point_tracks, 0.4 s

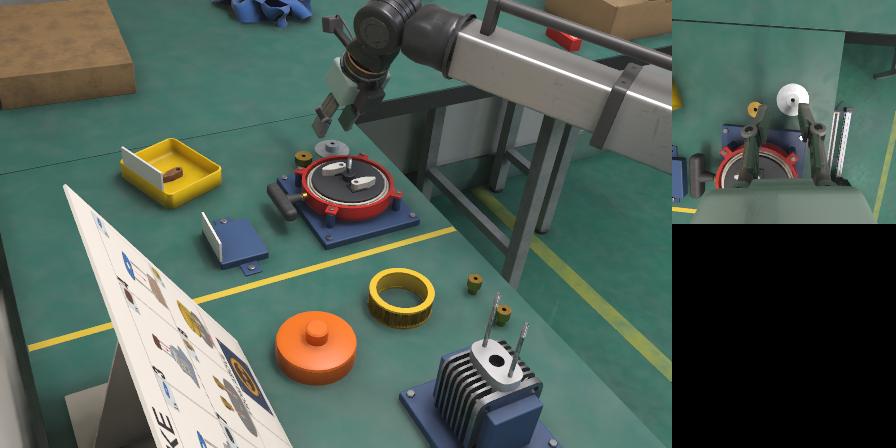R -3 -155 1134, -31 47 83, 83 -28 47, 37. Base. Camera 643, 6 -78 -62
0: (359.2, 72.3, 1.035)
1: (317.3, 126.1, 1.121)
2: (348.1, 118.0, 1.148)
base: (0.000, 0.000, 0.000)

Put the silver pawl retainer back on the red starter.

0: (363.0, 86.1, 1.062)
1: (317.3, 129.1, 1.151)
2: (346.6, 119.9, 1.179)
